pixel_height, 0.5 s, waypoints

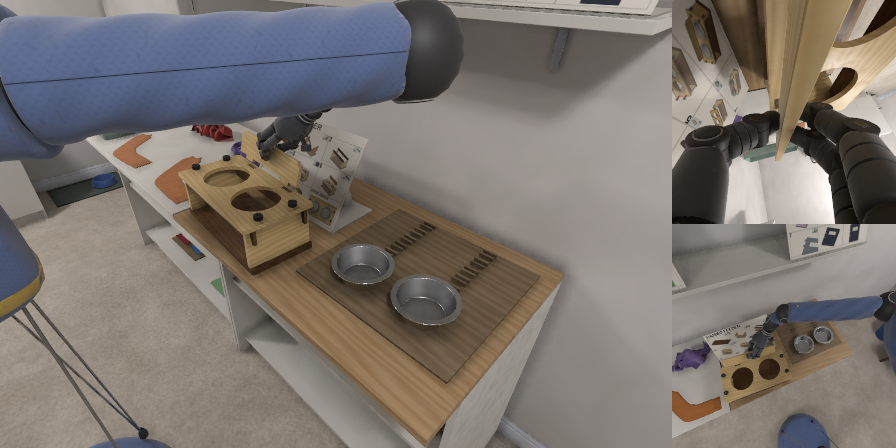R -192 452 1055, -60 71 37, -72 -28 -63, 4, tips 0 -14 176, 15 13 178, -15 13 177. Base. Camera 685, 0 56 83, 100 0 0

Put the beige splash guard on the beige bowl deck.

R270152228500500500496t500523489i500483493m500481491 B500500500
